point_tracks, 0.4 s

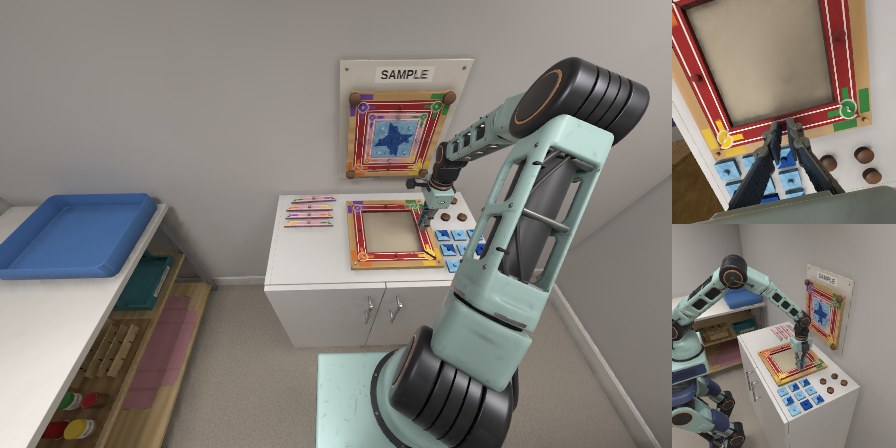R 305 -2 854, 0 64 77, -3 -77 64, 11. Base. Camera 1509, 0 -63 -77
0: (432.6, 197.9, 0.761)
1: (423.3, 226.0, 0.844)
2: (420.9, 219.2, 0.864)
base: (0.000, 0.000, 0.000)

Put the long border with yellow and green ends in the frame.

0: (432.0, 199.7, 0.767)
1: (422.3, 226.2, 0.853)
2: (420.8, 221.8, 0.866)
